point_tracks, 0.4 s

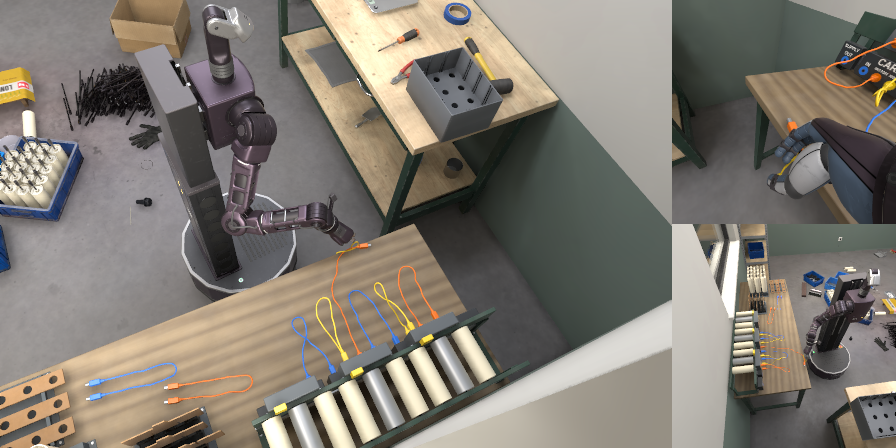R 27 28 1650, -1 7 100, 83 56 -3, 21, tips 12 22 104, 20 56 105, 5 56 105, -8 34 55, -18 33 50. Base. Camera 2232, 8 -48 -87
0: (344.1, 229.1, 1.530)
1: (338.0, 227.7, 1.650)
2: (348.1, 234.5, 1.649)
3: (0.012, 0.022, 0.104)
4: (0.020, 0.056, 0.105)
5: (0.005, 0.056, 0.105)
6: (-0.008, 0.034, 0.055)
7: (-0.018, 0.033, 0.050)
base: (0.000, 0.000, 0.000)

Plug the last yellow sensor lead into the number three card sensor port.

0: (343.3, 227.6, 1.541)
1: (337.7, 227.9, 1.661)
2: (347.6, 234.6, 1.659)
3: (0.013, 0.022, 0.104)
